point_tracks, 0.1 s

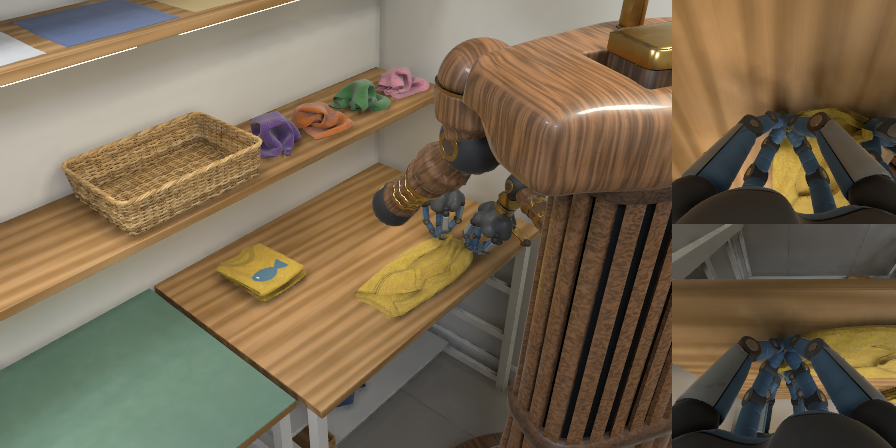R 430 70 1986, -26 61 74, -96 -18 -19, 5, tips 0 -11 179, 10 -1 180, 0 14 178, -13 0 179. L 334 27 2073, 2 83 55, 100 -3 0, 1, tips 0 10 179, 10 -1 180, -2 -10 179, -17 0 177. Base. Camera 1196, -3 -83 -55
0: (492.9, 221.6, 1.897)
1: (479.2, 246.5, 1.988)
2: (471.6, 245.1, 1.984)
3: (0.000, -0.011, 0.179)
4: (0.010, -0.001, 0.180)
5: (0.000, 0.014, 0.178)
6: (-0.013, 0.000, 0.179)
10: (442.2, 199.3, 2.007)
11: (442.9, 231.3, 2.073)
12: (436.4, 231.5, 2.073)
13: (0.000, 0.010, 0.179)
14: (0.010, -0.001, 0.180)
15: (-0.002, -0.010, 0.179)
16: (-0.017, 0.000, 0.177)
base: (0.000, 0.000, 0.000)

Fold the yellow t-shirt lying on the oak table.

0: (492.3, 221.6, 1.896)
1: (478.2, 246.4, 1.987)
2: (472.1, 245.3, 1.983)
3: (0.000, 0.021, 0.155)
4: (-0.035, 0.000, 0.141)
5: (0.000, -0.028, 0.144)
6: (0.033, 0.000, 0.142)
10: (441.5, 199.3, 2.005)
11: (442.5, 231.3, 2.071)
12: (436.2, 231.5, 2.071)
13: (0.000, -0.022, 0.155)
14: (-0.035, 0.000, 0.140)
15: (0.000, 0.034, 0.141)
16: (0.022, 0.000, 0.147)
